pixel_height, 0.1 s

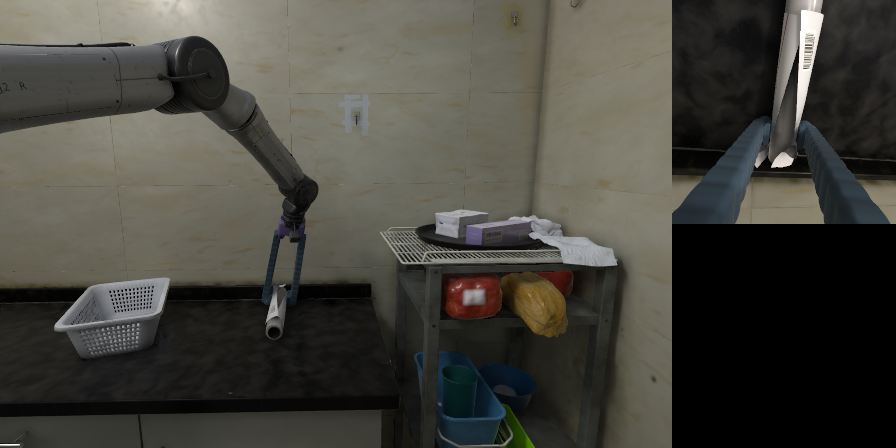R -192 447 1156, -21 91 35, -98 -18 -11, 48. Camera 489, 0 17 99, 100 1 0

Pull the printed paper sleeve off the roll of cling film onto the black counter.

R277295051504502493495
